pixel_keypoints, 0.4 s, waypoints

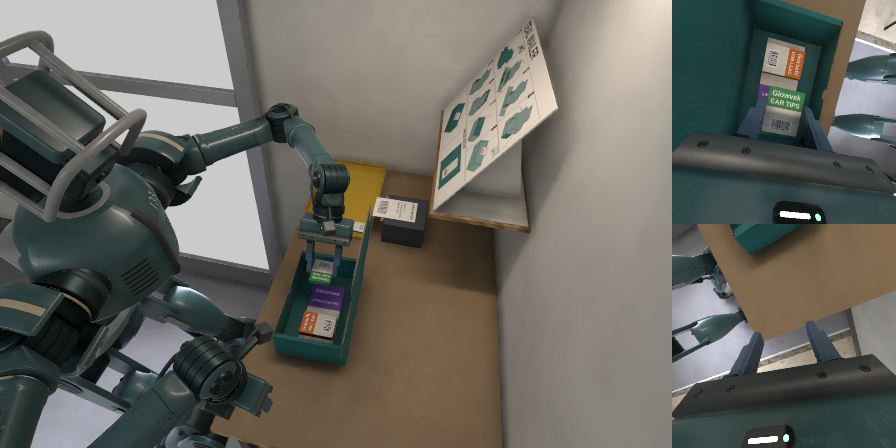R -150 297 692, 9 55 83, 92 29 -28, 60. L -30 100 905, -10 92 37, -98 -16 14, 48. Base. Camera 1637, 0 -70 -72

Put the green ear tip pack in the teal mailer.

R391733500393742500432770500 L494499493476570492502576493 B500500500
